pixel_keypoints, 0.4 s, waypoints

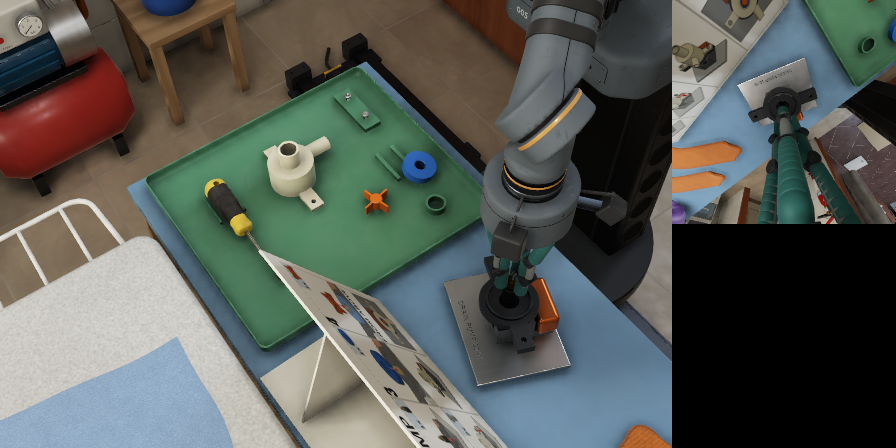R 217 66 1073, 7 57 82, -55 -66 51, 13. Base. Camera 1862, -6 -58 -81

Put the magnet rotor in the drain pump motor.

R682518526679609526666589521
